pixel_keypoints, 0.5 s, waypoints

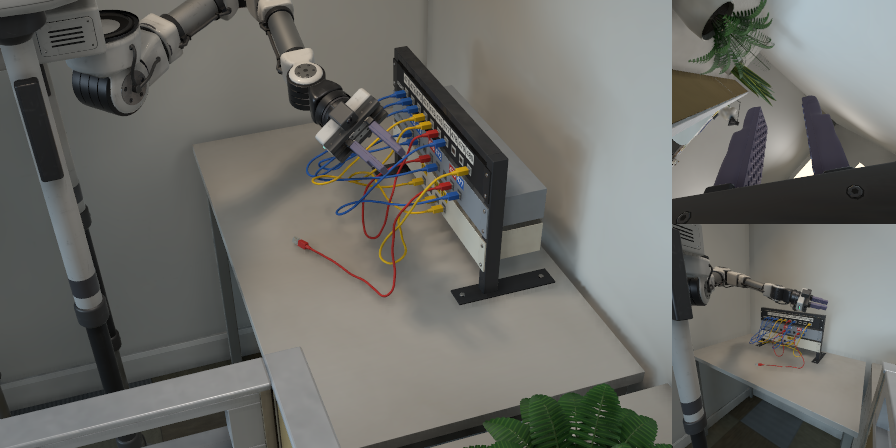R 82 -104 1398, 59 58 -55, 69 -72 -3, 28. Base. Camera 1111, -4 -81 -58

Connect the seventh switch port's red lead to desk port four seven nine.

R483382535480478547498457527
